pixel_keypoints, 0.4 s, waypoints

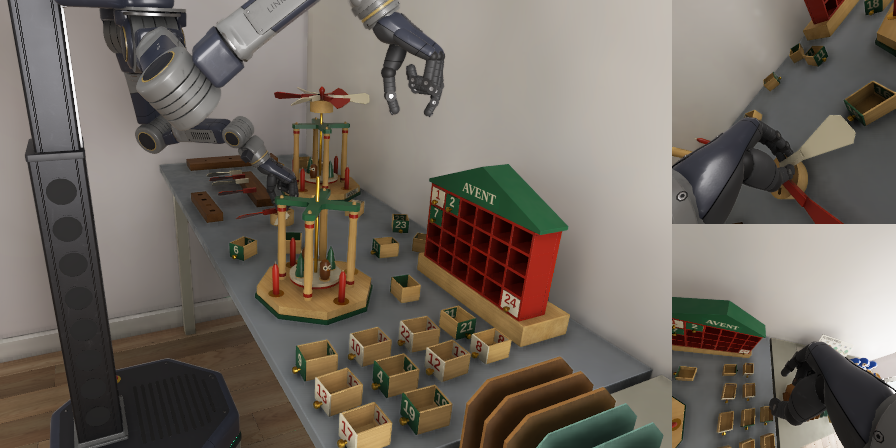R 118 -182 814, -4 93 37, 100 6 -6, 22, tips 15 21 124, 15 73 126, 7 43 74, -10 40 66, -21 39 59. L -152 -53 1492, -2 92 39, -100 2 -9, 7, tips 15 -36 124, 23 -58 125, 7 -58 125, -10 -43 56, -22 -41 51. Base. Camera 568, 4 -93 -37

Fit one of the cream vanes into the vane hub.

R582201500559323500589325500t500500500i501500499m500500500r500500500l500500500 L444415507442476505449475504t502474489i498514495m499514493r500500500l500500500 B500501500
